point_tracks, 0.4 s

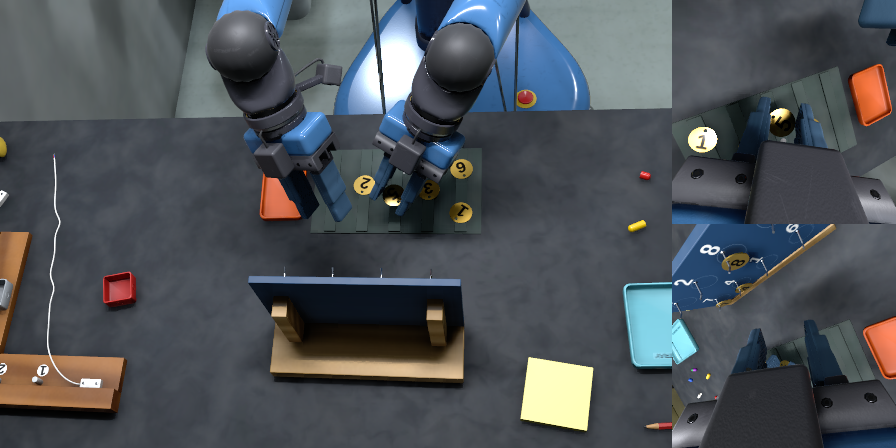R -15 -22 1026, 38 75 54, -77 -7 64, 42. L 73 -37 1097, -29 66 69, -84 -52 15, 29. Camera 1883, -16 -42 -89
0: (281.6, 123.9, 0.962)
1: (342.3, 206.3, 1.007)
2: (303.6, 203.4, 1.046)
10: (425.2, 125.7, 1.014)
11: (375.4, 184.9, 1.101)
12: (407.4, 204.5, 1.093)

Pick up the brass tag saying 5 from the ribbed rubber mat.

0: (269.4, 133.1, 0.962)
1: (344.9, 208.0, 0.991)
2: (326.5, 193.8, 1.045)
10: (461.0, 137.8, 1.000)
11: (386.9, 186.8, 1.070)
12: (412.5, 199.2, 1.086)
